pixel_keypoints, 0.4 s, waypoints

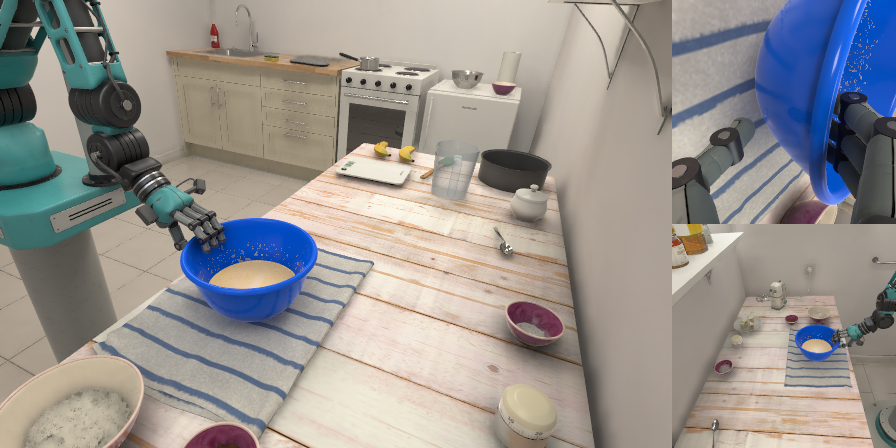R -233 43 684, 65 76 6, 63 -49 -60, 38, tips 0 -27 121, 19 26 123, 0 26 123, -19 26 123. Camera 461, 5 -87 -48

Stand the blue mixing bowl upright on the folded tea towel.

R297405469335502480353466456t500486500i500514500m500514500r500514500
